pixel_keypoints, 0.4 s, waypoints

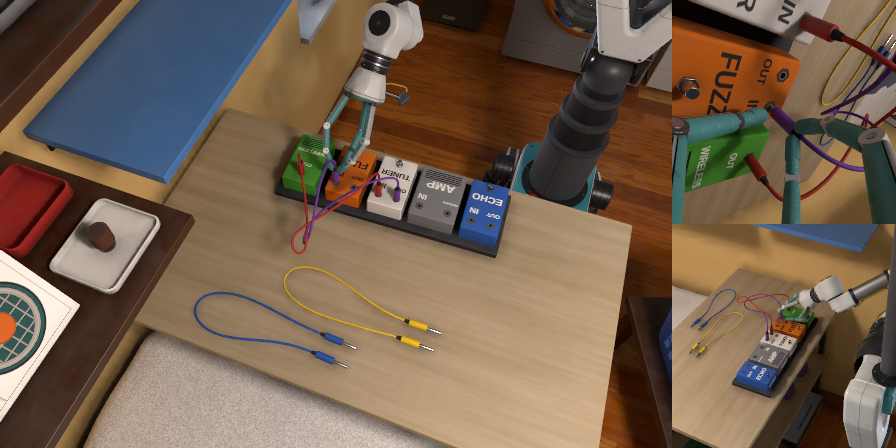R 7 -124 1211, -33 89 31, -38 18 -91, 25, tips 0 -24 200, 8 14 201, -7 15 202. Base. Camera 1842, -2 -53 -84

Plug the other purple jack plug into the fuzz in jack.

R521335508505414504499417515i490492497m511490496 B500500500
